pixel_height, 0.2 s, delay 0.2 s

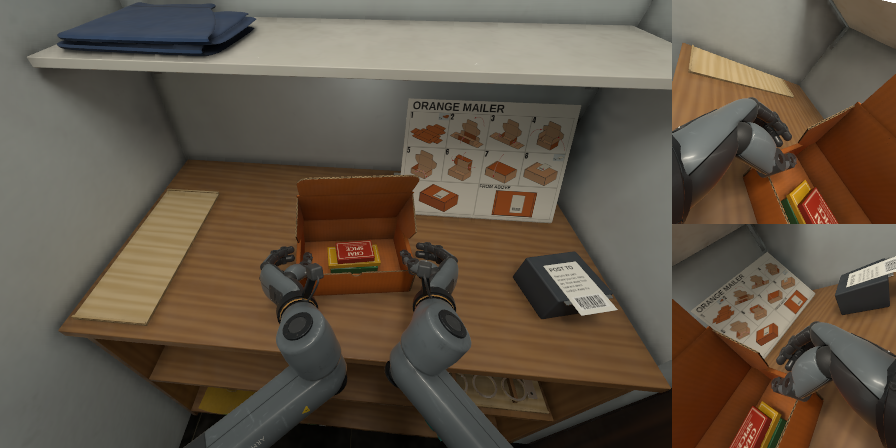R 160 484 388, -39 38 84, 92 12 37, 21, tips 17 28 124, 25 65 125, 6 65 125, -13 40 66. L -78 484 379, 31 38 87, 95 -13 -28, 20, tips 17 -29 124, 25 -65 125, 6 -65 125, -13 -40 67. Base. Head 0 46. Camera 597, 0 72 70, 100 0 0

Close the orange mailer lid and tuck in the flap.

R447250129487487488516t500489500i501511500m500511500r500500500 L260257129484514513490t500495500i499506500m500505500r500500500 B500500500
